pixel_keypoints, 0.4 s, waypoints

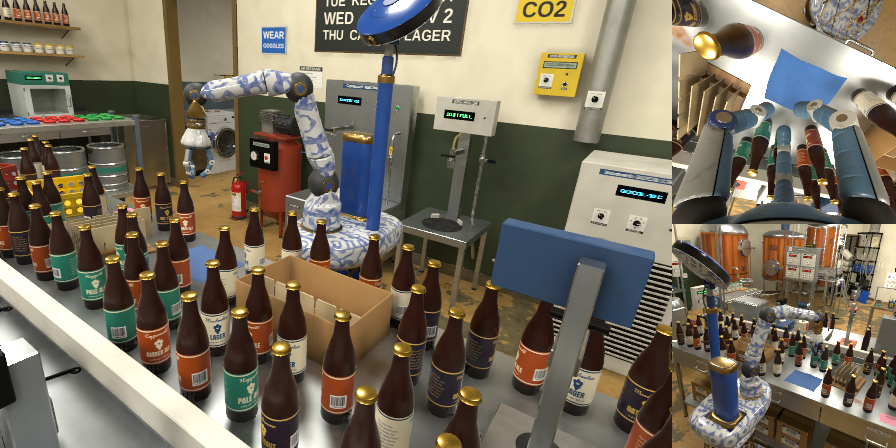R -466 -169 1409, -10 94 32, 69 30 -66, 26, tips 0 -21 147, 19 10 146, -18 11 146. Base. Camera 632, 5 -94 -34

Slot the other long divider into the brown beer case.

R359369500356421503363426498t500500500i500500500m500500500 B526415502
